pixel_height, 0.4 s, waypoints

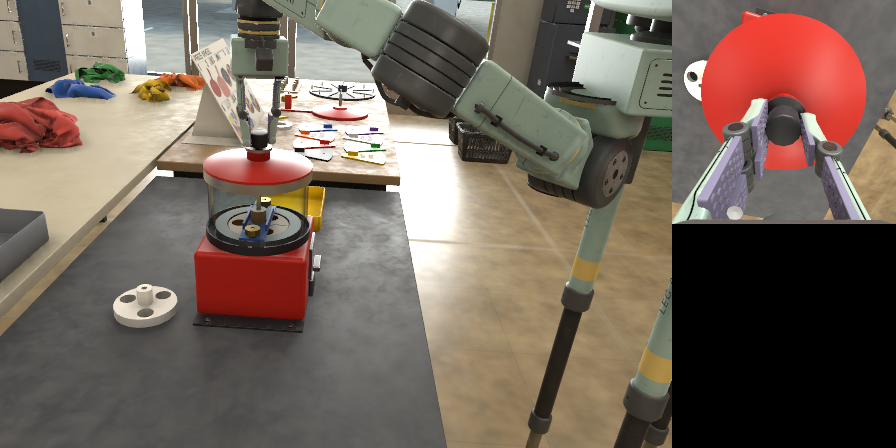R -111 249 881, 0 100 0, 98 0 22, 28. Base. Camera 554, 2 42 91, 100 -6 0

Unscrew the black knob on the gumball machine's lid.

R257131305500396500491
